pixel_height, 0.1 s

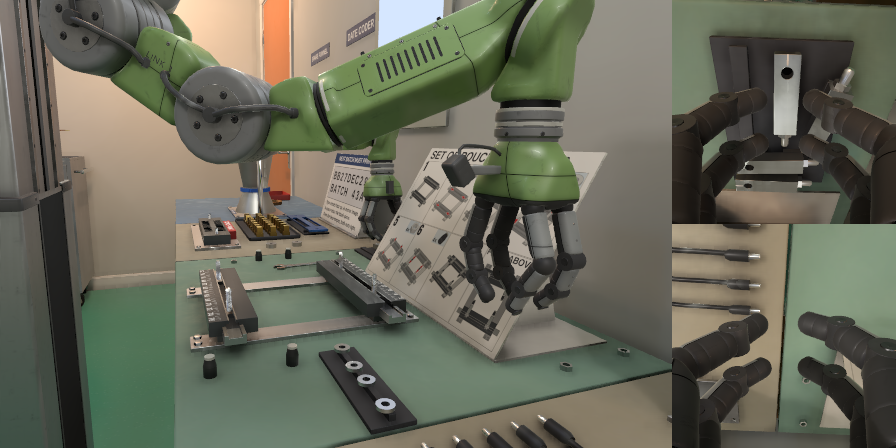R 181 145 430, 0 100 0, -41 0 91, 20, tips 18 -18 146, 18 18 146, -18 18 147, -18 -18 147. L 121 223 1099, 4 99 -10, 94 0 34, 25, tips 18 20 146, 18 -21 147, -18 -20 147, -18 21 147. Base. Camera 273, 0 18 98, 100 -1 0

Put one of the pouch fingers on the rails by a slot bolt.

R513291128500500500500t500500500i500500500m500499500r500500500 L382236043500500500499t500500500i500500500m500500500r500500500 B500500500
